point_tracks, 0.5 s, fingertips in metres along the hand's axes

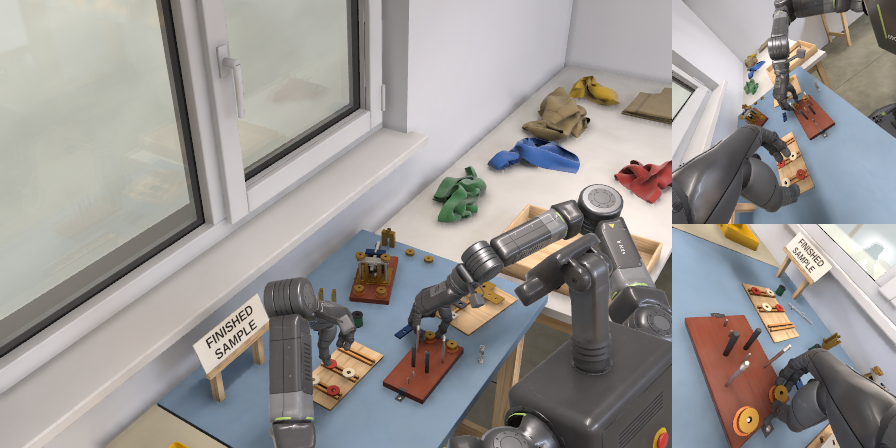R 216 251 1682, 4 84 55, -100 -1 8, 18, tips 14 31 123, 24 64 125, 6 63 125, -10 40 63, -21 39 57. L -1 245 1417, 4 84 54, -55 47 -69, 39, tips 15 -20 125, 24 -74 125, 7 -74 126, -10 -40 66, -22 -39 59. Base. Camera 1167, -4 -84 -54
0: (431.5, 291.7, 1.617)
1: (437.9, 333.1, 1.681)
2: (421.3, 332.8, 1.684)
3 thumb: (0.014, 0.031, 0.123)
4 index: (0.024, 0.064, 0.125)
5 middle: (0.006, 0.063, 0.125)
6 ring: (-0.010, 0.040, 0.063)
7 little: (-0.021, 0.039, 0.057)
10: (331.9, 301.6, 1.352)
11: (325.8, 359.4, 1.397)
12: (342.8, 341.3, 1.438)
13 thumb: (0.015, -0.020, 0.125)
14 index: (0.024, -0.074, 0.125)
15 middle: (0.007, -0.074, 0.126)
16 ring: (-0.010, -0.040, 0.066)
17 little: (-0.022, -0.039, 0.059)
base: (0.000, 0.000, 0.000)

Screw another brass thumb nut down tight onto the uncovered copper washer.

0: (431.1, 291.5, 1.616)
1: (431.9, 335.5, 1.674)
2: (426.4, 329.9, 1.690)
3 thumb: (0.017, 0.048, 0.119)
4 index: (0.022, 0.054, 0.123)
5 middle: (0.006, 0.054, 0.122)
6 ring: (-0.009, 0.041, 0.057)
7 little: (-0.021, 0.040, 0.052)
10: (331.7, 301.7, 1.352)
11: (325.6, 359.5, 1.397)
12: (342.6, 341.4, 1.438)
16 ring: (-0.010, -0.040, 0.065)
17 little: (-0.022, -0.039, 0.060)
